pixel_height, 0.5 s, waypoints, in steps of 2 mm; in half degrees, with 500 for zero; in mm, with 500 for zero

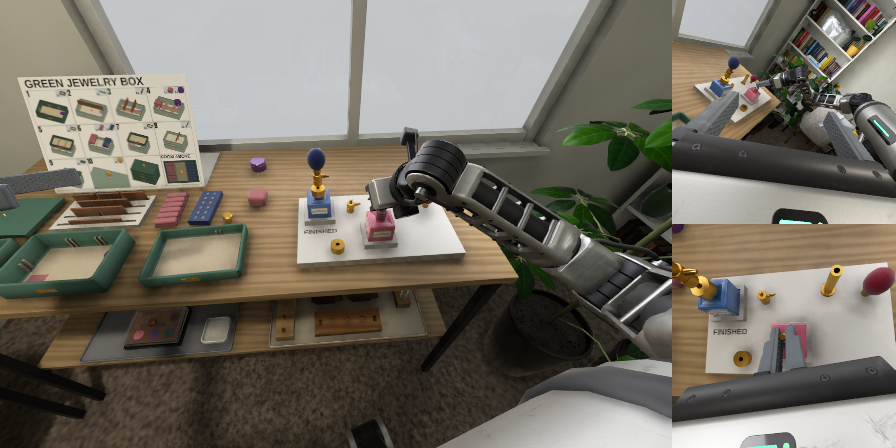R 99 368 417, -15 79 59, 97 0 25, 6. L -308 169 217, 92 7 39, 39 -42 -82, 110. Camera 1253, 0 72 69, 100 0 0

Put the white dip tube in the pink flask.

R382203440500500500494 L035185542500500500500
